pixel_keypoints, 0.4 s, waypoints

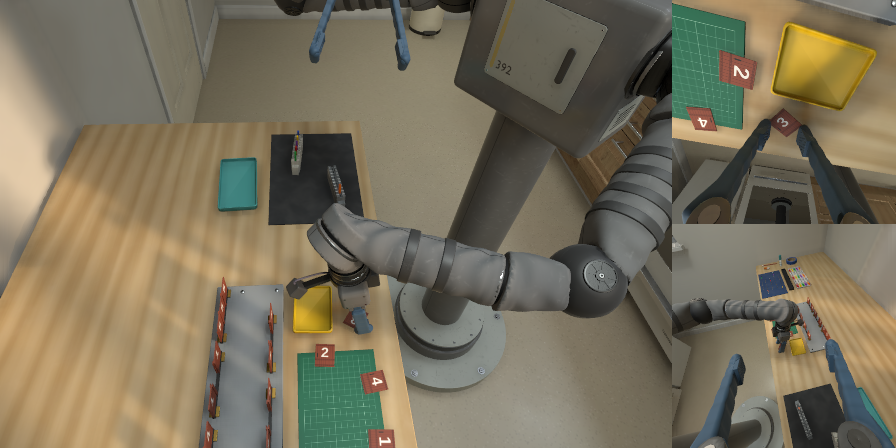R 36 -261 663, -7 100 -2, -100 -7 -3, 124. L 47 171 810, 16 61 78, -12 -77 63, 42. Camera 749, 4 -64 -77

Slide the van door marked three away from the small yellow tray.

R528142500 L519595497513617500534646518
